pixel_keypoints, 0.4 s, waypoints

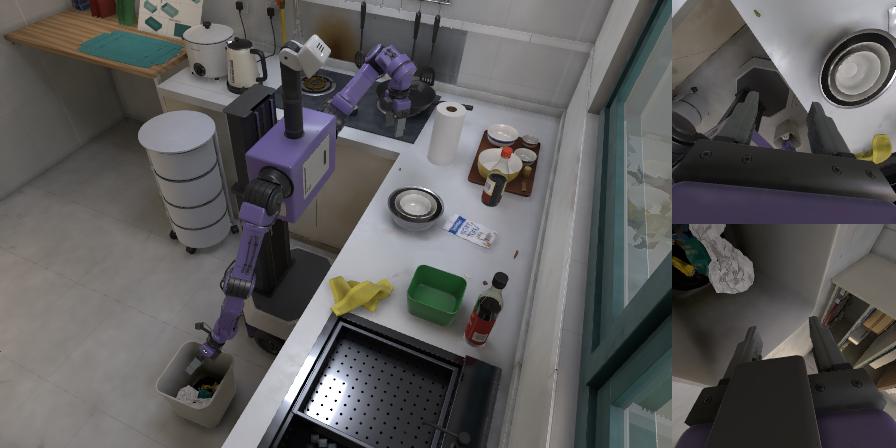R -543 545 1727, -63 75 18, -14 12 -98, 60. L 200 -330 1544, -1 71 70, 35 66 -66, 60. Base. Camera 1899, 2 -71 -70

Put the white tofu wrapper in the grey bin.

R387655434371674444358685444 L561308500561363502553347498 B500500500
